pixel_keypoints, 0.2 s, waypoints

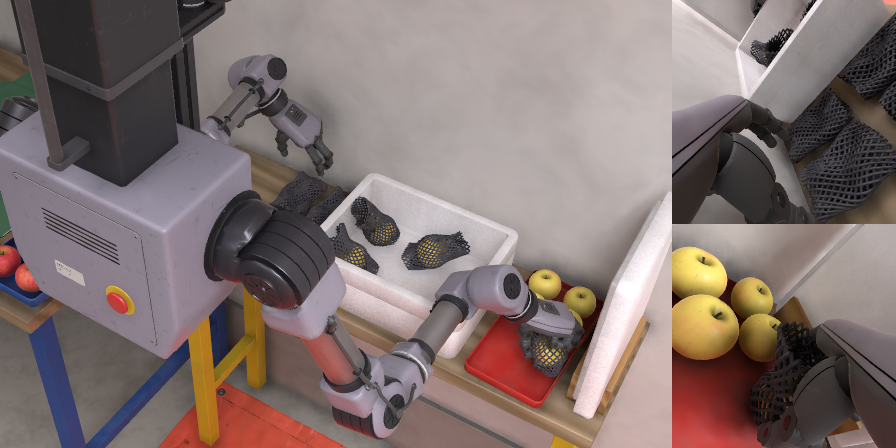R 388 225 1728, 11 78 61, 96 -24 13, 55, tips 15 10 124, 23 79 125, 5 82 126, -12 43 56, -28 40 51. L -69 -136 1996, 10 56 82, -85 -38 36, 82, tips 15 2 124, 25 -95 125, 5 -95 125, -11 -40 66, -27 -37 60. Base. Camera 1376, 3 -73 -69

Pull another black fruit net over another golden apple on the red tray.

R714594489696674490727661489t501513499i500494499m500492499r500500501l500500500 L459348500t500500499i500500500m500500500r500500500l500500499 B500500500
